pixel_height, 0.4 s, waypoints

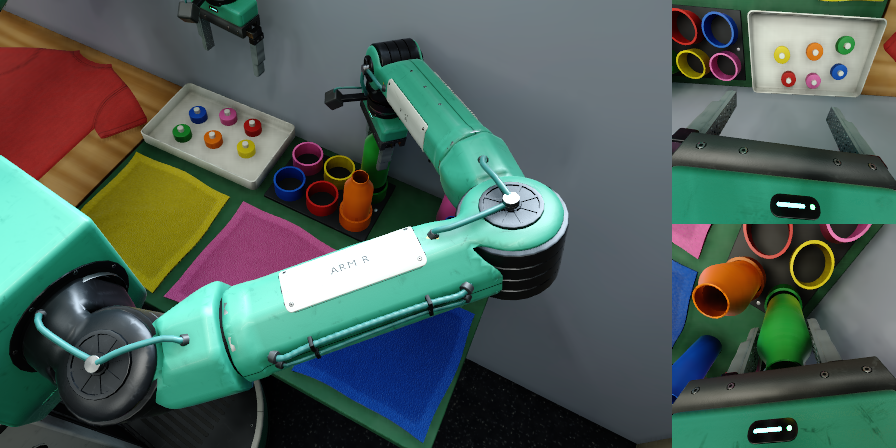R 103 698 584, -1 100 1, -29 -1 96, 55. L -169 587 713, 0 100 0, -83 0 56, 110. Base. Camera 841, 3 86 51, 100 -4 0

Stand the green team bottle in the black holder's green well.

R375154134499499499496 L232054254
